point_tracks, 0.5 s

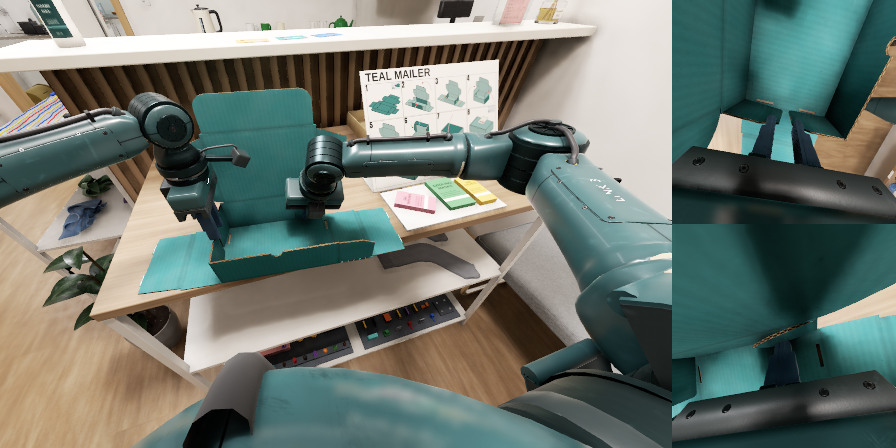R -67 -23 583, -24 37 90, 96 -2 27, 0. L -237 7 486, 0 70 71, 21 69 -69, 23. Base. Head -18 44. Camera 1238, 0 -72 -69
0: (315.0, 187.4, 0.475)
1: (302.0, 213.0, 0.580)
2: (310.5, 213.0, 0.585)
10: (188.1, 175.0, 0.401)
11: (212.3, 234.7, 0.471)
12: (215.1, 219.1, 0.501)
base: (0.000, 0.000, 0.000)
head: (-0.315, 0.769)

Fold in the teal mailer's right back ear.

0: (354.1, 183.5, 0.473)
1: (331.5, 214.1, 0.571)
2: (340.2, 214.4, 0.578)
10: (191.4, 182.4, 0.412)
11: (214.1, 241.0, 0.479)
12: (217.0, 224.3, 0.512)
